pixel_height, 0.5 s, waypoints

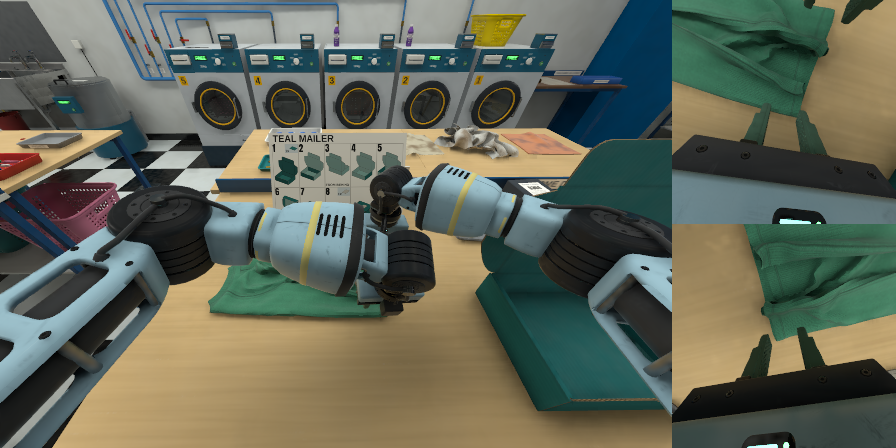R 104 461 387, -6 100 -6, -100 -6 0, 37. L 89 453 249, -5 97 24, 100 4 7, 36. Base. Head 0 42. Camera 514, 0 67 74, 100 0 0

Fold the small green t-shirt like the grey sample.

R374256048500500500501 L384302049500505501500 B500500500
